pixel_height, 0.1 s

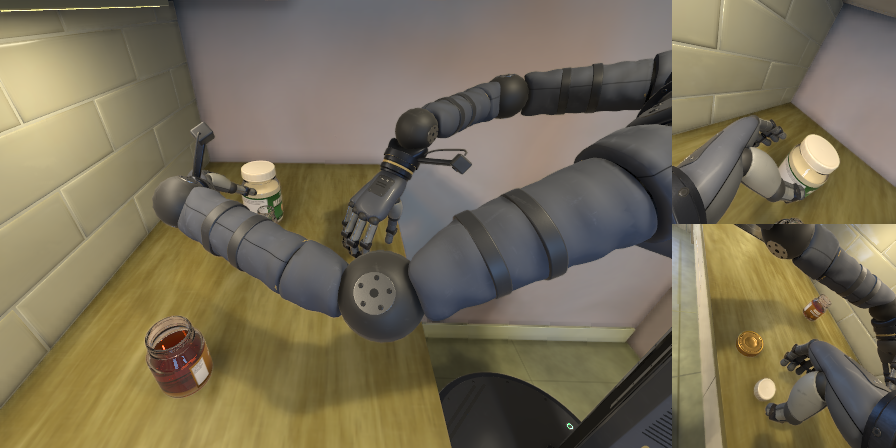R 79 380 474, 0 100 0, -71 0 -70, 61, tips 15 9 125, 21 85 126, 4 85 126, -13 85 122, -28 87 109. L -211 321 598, 47 50 73, 84 0 -54, 78, tips 15 -1 125, 21 -92 126, 4 -96 126, -12 -96 121, -28 -97 106. Camera 450, 0 57 82, 100 -1 0

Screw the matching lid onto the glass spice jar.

R376245070500500500501t500500500i500499500m500500500r500500500l500500501 L236194125499485500495t500497500i500502500m500504500r500506500l500504502
